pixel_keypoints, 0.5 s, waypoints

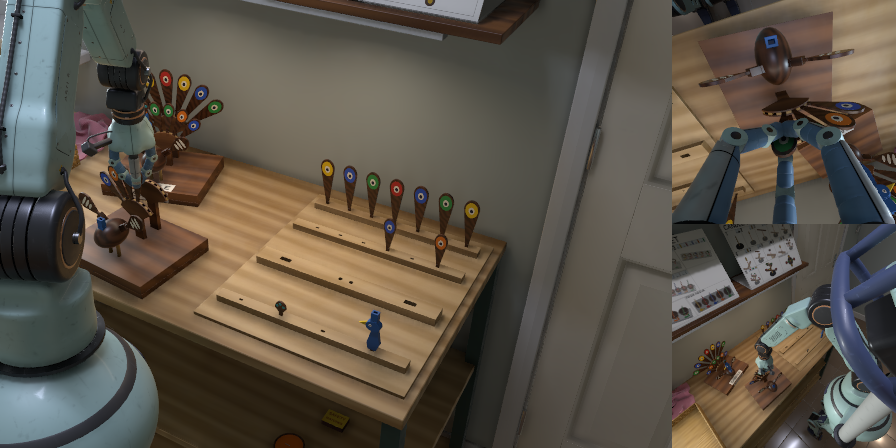R -403 -88 1442, -9 76 65, -28 -64 71, 0, tips 0 -7 144, 7 0 144, -7 6 146. Base. Camera 919, 3 -83 -56

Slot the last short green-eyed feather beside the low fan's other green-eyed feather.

R295360501301443498300427505t500514492i482492487m520486485 B500500500
